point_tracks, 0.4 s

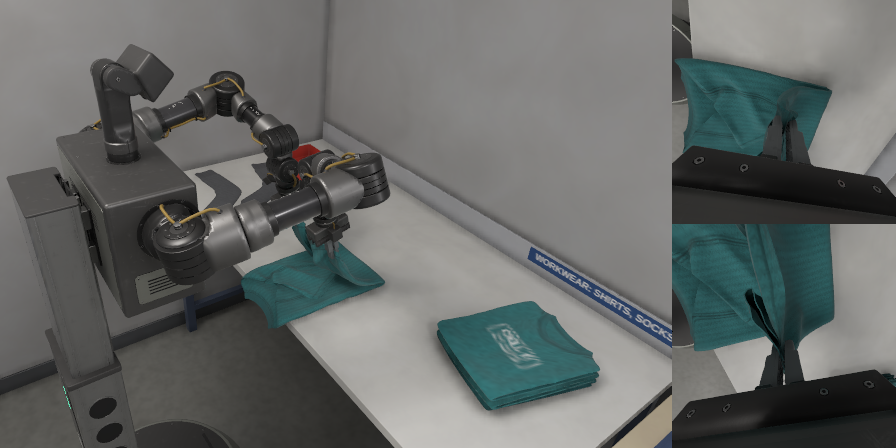R -8 81 1518, 14 75 65, 80 -47 38, 5. L -115 -6 1642, 16 74 65, 79 -49 36, 7. Base. Camera 1046, 6 -84 -53
0: (325.6, 219.6, 1.441)
1: (328.7, 254.1, 1.513)
2: (335.7, 249.7, 1.523)
10: (288.6, 190.0, 1.564)
11: (300.9, 218.7, 1.647)
12: (293.5, 223.2, 1.637)
base: (0.000, 0.000, 0.000)

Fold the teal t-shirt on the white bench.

0: (326.0, 219.7, 1.441)
1: (329.7, 253.8, 1.515)
2: (335.4, 250.2, 1.523)
10: (288.8, 190.0, 1.565)
11: (301.1, 218.7, 1.648)
12: (293.7, 223.1, 1.638)
base: (-0.055, 0.000, 0.000)
